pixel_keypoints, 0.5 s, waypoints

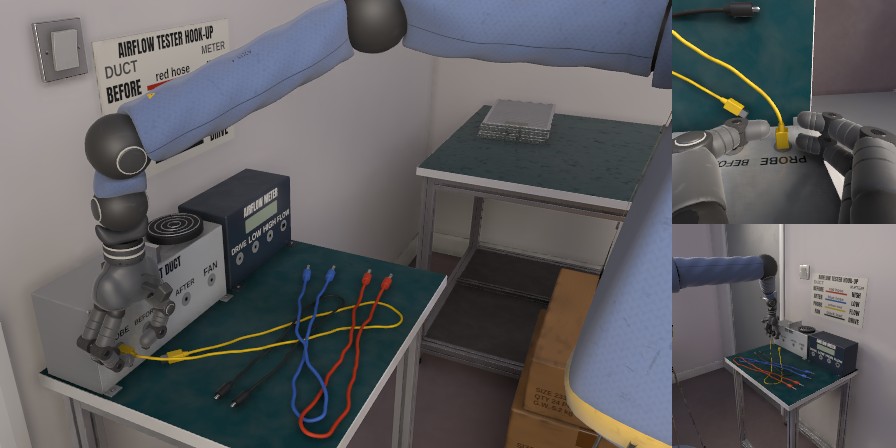R -329 210 1010, -7 90 42, -53 33 -78, 31, tips 0 -28 159, 15 24 160, -15 26 160. Camera 685, 1 -91 -42

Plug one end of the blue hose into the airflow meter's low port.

R341552546355638539333652549t500501500i500500500m500500500
